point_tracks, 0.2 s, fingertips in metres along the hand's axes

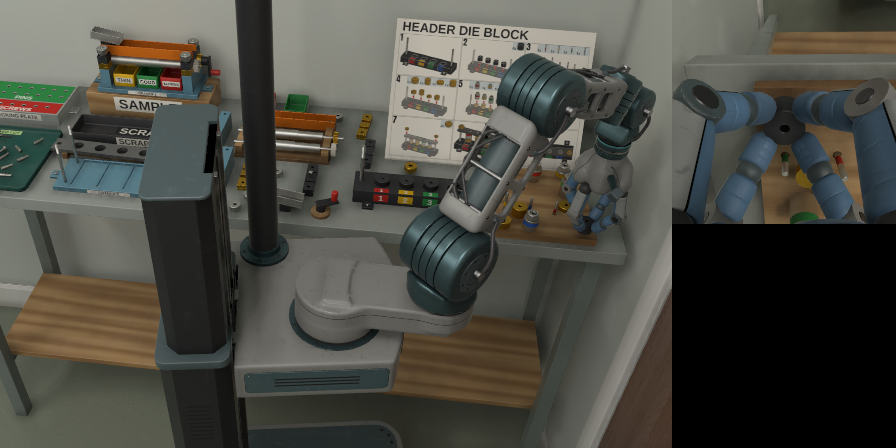R 485 -10 1429, -3 76 65, -62 -53 58, 24, tips 0 -21 157, 22 0 157, 0 22 157, -21 0 157. Base. Camera 963, 3 -76 -65
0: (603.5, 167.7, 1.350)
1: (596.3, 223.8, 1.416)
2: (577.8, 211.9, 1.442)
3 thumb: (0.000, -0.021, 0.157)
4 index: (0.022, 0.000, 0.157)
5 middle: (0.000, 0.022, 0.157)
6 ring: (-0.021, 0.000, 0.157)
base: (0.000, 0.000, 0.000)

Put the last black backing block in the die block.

0: (609.6, 149.2, 1.324)
1: (598.8, 205.2, 1.394)
2: (586.2, 197.4, 1.411)
3 thumb: (0.000, -0.011, 0.153)
4 index: (0.007, 0.000, 0.150)
5 middle: (0.000, 0.007, 0.150)
6 ring: (-0.006, 0.000, 0.150)
